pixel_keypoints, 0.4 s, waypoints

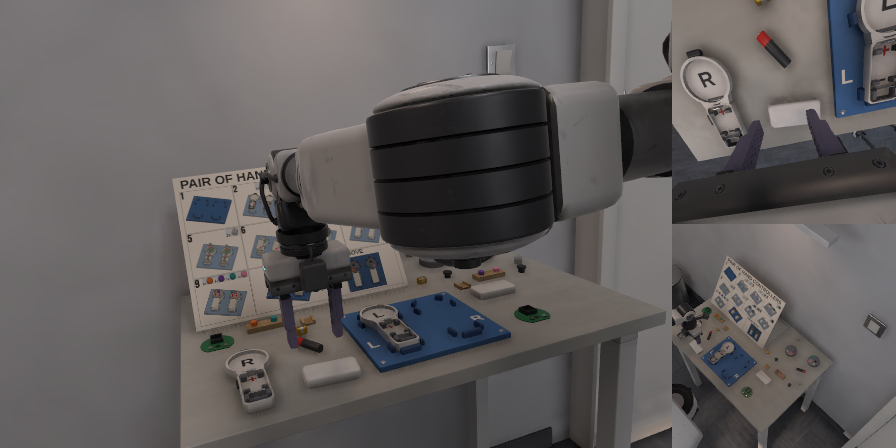R -30 151 645, 10 97 23, 94 -17 28, 54. Base. Camera 361, -9 -97 -23

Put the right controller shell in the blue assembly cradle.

R406580447391717448447696450 B500500500
